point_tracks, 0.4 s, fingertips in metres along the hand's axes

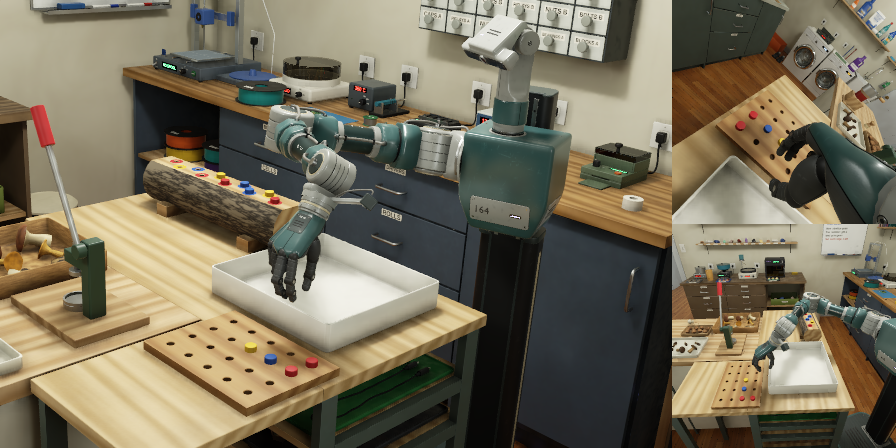R -70 118 1675, -6 93 36, -60 26 -76, 34, tips 15 23 124, 24 71 126, 6 72 125, -10 41 66, -22 39 60. Base. Camera 800, 6 -94 -34
0: (299.3, 226.5, 1.631)
1: (305.8, 283.0, 1.696)
2: (287.2, 292.3, 1.655)
3 thumb: (0.015, 0.023, 0.124)
4 index: (0.024, 0.071, 0.126)
5 middle: (0.006, 0.072, 0.125)
6 ring: (-0.010, 0.041, 0.066)
7 little: (-0.022, 0.039, 0.060)
base: (0.000, 0.000, 0.000)

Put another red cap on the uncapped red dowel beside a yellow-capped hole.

0: (313.6, 265.2, 1.561)
1: (318.8, 322.8, 1.625)
2: (300.1, 333.5, 1.583)
5 middle: (0.006, 0.072, 0.126)
6 ring: (-0.010, 0.041, 0.065)
7 little: (-0.021, 0.039, 0.060)
